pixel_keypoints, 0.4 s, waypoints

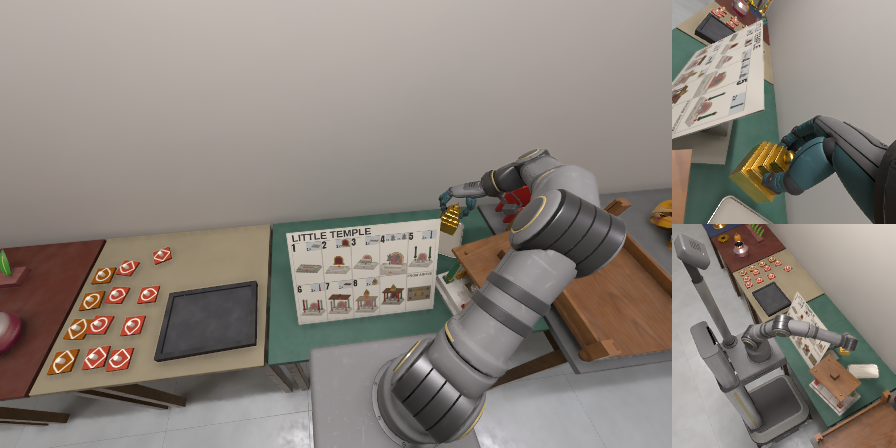R 321 -33 743, -3 63 78, -88 -38 28, 31, tips 13 15 104, 17 59 105, 3 59 105. Base. Camera 789, 0 -63 -78

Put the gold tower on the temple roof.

R684420352664485370650471377t501518496i500488497m500494498 B500500500
